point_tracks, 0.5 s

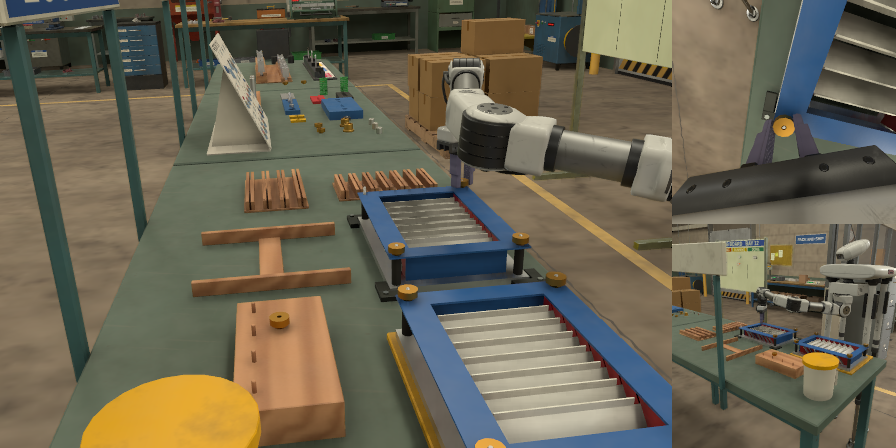R 272 -94 1356, 4 94 35, -82 23 -52, 27. Base. Camera 488, -3 -93 -36
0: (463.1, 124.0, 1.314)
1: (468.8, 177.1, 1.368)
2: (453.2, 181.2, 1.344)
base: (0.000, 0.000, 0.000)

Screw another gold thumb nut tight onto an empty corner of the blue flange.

0: (463.7, 124.0, 1.314)
1: (475.3, 178.6, 1.357)
2: (447.0, 179.7, 1.355)
